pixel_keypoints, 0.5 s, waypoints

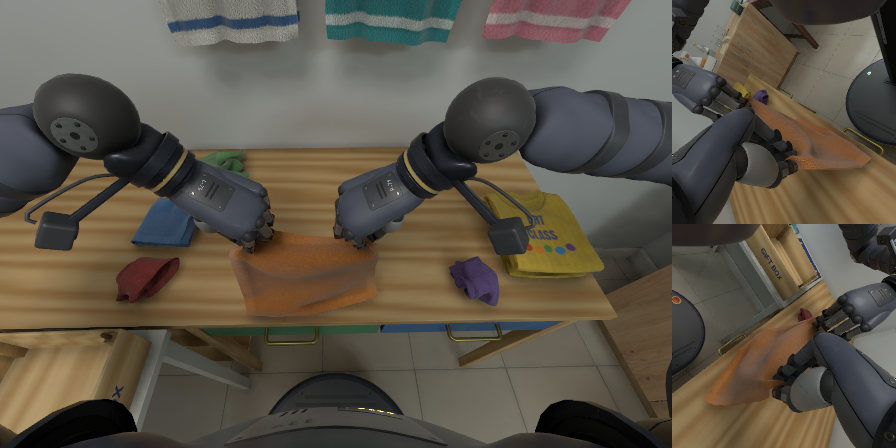R 42 25 413, 0 40 92, -96 26 -11, 2, tips 13 35 125, 20 51 126, 3 52 125, -12 47 122, -27 49 109. L -131 27 411, 0 40 92, -94 -31 13, 0, tips 16 -36 125, 23 -51 126, 3 -50 126, -13 -47 121, -28 -49 110. Base. Head 0 54. Camera 1355, 0 -58 -81

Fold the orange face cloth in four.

R533430588529489565519493566t506534485i499482492m501492496r500500500l500501500 L390432588412491565423496566t502467485i496519491m502509495r500500500l500500500 B500500500
